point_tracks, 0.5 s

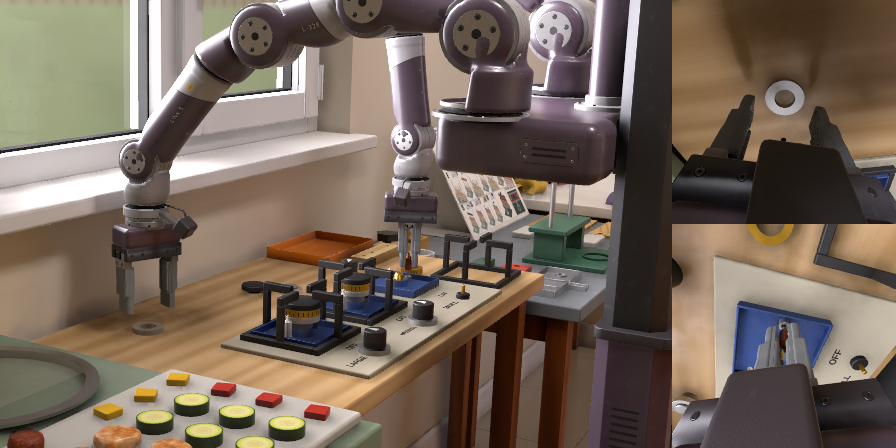R 133 65 1963, -2 98 20, 100 4 -7, 10. L -292 120 1653, -3 98 20, 77 -11 63, 62. Base. Camera 514, 3 -98 -21
0: (410.2, 194.0, 1.939)
1: (399.4, 258.0, 1.964)
2: (416.0, 258.7, 1.962)
10: (145.6, 224.8, 1.629)
11: (169.1, 296.8, 1.679)
12: (122.9, 305.0, 1.627)
base: (0.000, 0.000, 0.000)

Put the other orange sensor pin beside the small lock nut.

0: (410.1, 200.8, 1.942)
1: (401.9, 264.7, 1.967)
2: (413.0, 265.2, 1.966)
10: (145.6, 224.8, 1.629)
11: (169.1, 296.8, 1.679)
12: (122.8, 305.0, 1.627)
